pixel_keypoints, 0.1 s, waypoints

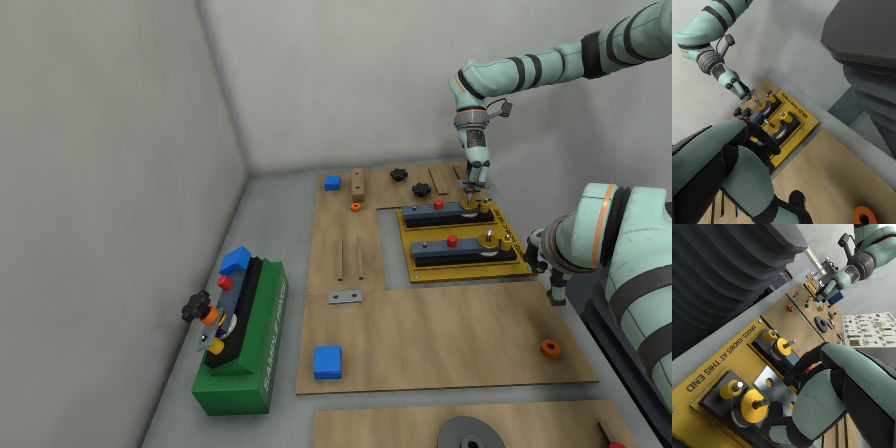R 281 -78 738, 5 79 62, -10 62 -78, 12, tips 14 22 91, 15 56 91, 6 37 53. L 289 82 504, 12 79 60, -2 61 -79, 30, tips 13 -10 91, 13 -69 91, 5 -36 62. Base. Camera 501, -11 -79 -60

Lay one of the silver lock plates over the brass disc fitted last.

R651367509638444500641452513t501508497i501492497m500500500 L724484501711608498694565505t500500500i500500500m500499498 B500500500
